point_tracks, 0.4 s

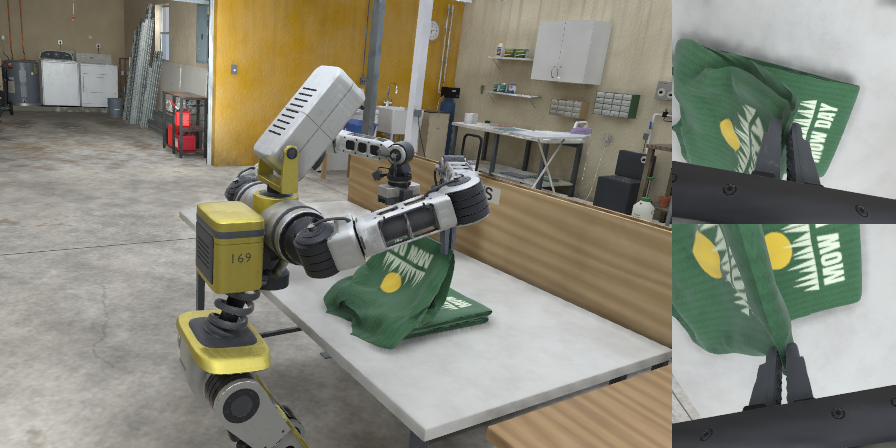R 282 63 1483, -1 95 31, 87 -14 46, 7. L 175 5 1659, -1 95 31, 88 -14 46, 7. Base. Camera 1465, 8 -96 -27
0: (449.4, 202.3, 1.446)
1: (441.9, 248.5, 1.477)
2: (450.2, 246.8, 1.489)
10: (398.2, 183.7, 1.622)
11: (400.4, 224.0, 1.665)
12: (392.4, 225.4, 1.653)
base: (0.000, 0.000, 0.000)

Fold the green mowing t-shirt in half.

0: (457.4, 211.0, 1.469)
1: (450.5, 256.2, 1.501)
2: (457.9, 254.5, 1.512)
10: (405.9, 191.9, 1.645)
11: (408.0, 231.4, 1.689)
12: (400.6, 232.8, 1.677)
